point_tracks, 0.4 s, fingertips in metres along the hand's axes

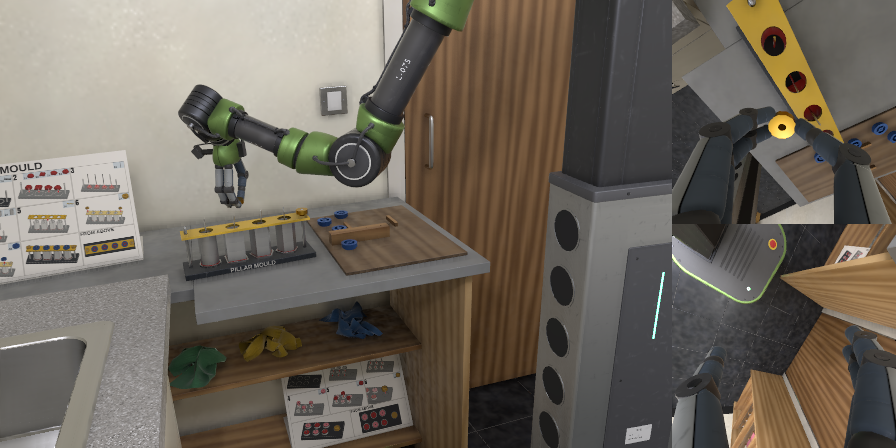R 585 54 1192, -15 83 54, -75 -45 48, 126, tips 0 -75 146, 12 74 147, -12 74 147. L -229 -59 1245, 10 91 40, 29 -41 86, 20, tips 0 18 145, 12 -18 146, -12 -19 146. Base. Camera 1384, -6 -94 -33
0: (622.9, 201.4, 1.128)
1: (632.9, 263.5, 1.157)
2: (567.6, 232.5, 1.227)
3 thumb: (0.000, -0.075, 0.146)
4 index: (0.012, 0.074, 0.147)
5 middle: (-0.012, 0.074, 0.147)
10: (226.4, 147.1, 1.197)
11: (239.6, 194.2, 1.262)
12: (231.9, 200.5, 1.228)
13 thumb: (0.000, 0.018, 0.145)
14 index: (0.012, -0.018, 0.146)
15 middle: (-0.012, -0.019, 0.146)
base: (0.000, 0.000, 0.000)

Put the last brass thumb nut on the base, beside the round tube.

0: (622.7, 201.4, 1.128)
1: (632.8, 263.5, 1.156)
2: (567.4, 232.6, 1.227)
10: (186.5, 159.2, 1.205)
11: (197.9, 208.0, 1.258)
12: (192.3, 211.5, 1.236)
13 thumb: (0.000, 0.009, 0.141)
14 index: (0.012, -0.011, 0.144)
15 middle: (-0.012, -0.010, 0.144)
